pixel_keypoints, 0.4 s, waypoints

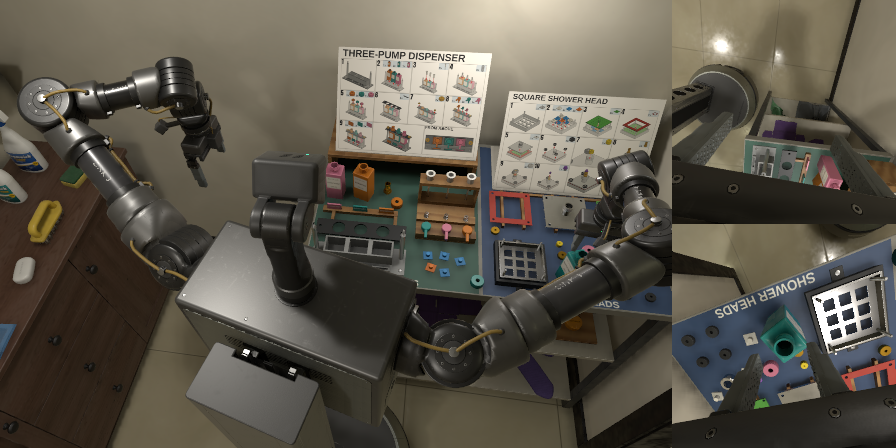R 621 60 1208, 5 58 81, -96 -19 20, 50. L -313 -149 1232, 5 58 81, 24 -79 56, 110. Base. Camera 2057, -6 -59 -81

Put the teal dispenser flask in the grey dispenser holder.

R762504523759549521729540521 L362358500 B500500500
